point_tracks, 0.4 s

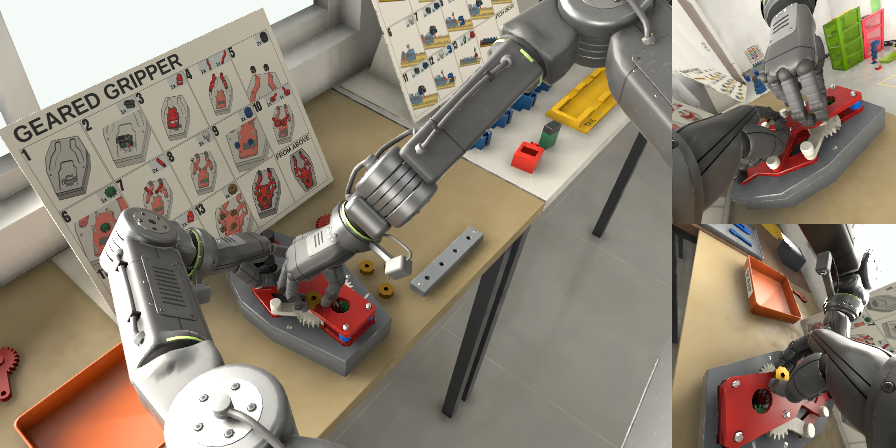R -28 97 775, 1 69 72, -99 8 -7, 15, tips 15 26 104, 20 53 105, 6 55 104, -8 34 49, -18 34 44. L -86 88 813, 34 69 64, -68 65 -33, 0, tips 27 -65 79, 24 -92 101, 4 -33 53, -8 -32 49, -19 -32 46. Base. Camera 701, 1 -69 -72
0: (310.1, 235.8, 0.688)
1: (327.0, 297.6, 0.776)
2: (300.0, 300.0, 0.774)
3: (0.015, 0.026, 0.104)
4: (0.020, 0.053, 0.105)
5: (0.006, 0.055, 0.104)
6: (-0.008, 0.034, 0.049)
7: (-0.018, 0.034, 0.044)
10: (230.8, 227.3, 0.736)
11: (265.7, 293.4, 0.810)
12: (276.4, 283.2, 0.816)
13: (0.027, -0.065, 0.079)
14: (0.024, -0.092, 0.101)
15: (0.004, -0.033, 0.053)
16: (-0.008, -0.032, 0.049)
17: (-0.019, -0.032, 0.046)
base: (0.000, 0.000, 0.000)

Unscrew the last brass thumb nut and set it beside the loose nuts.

0: (309.8, 233.4, 0.689)
1: (317.0, 292.5, 0.781)
2: (305.5, 301.2, 0.771)
3: (0.012, 0.034, 0.101)
4: (0.020, 0.049, 0.104)
5: (0.005, 0.051, 0.103)
6: (-0.008, 0.035, 0.048)
10: (231.2, 228.4, 0.738)
11: (265.3, 294.8, 0.811)
12: (276.0, 284.7, 0.818)
14: (0.022, -0.086, 0.103)
16: (-0.008, -0.032, 0.050)
17: (-0.018, -0.032, 0.046)
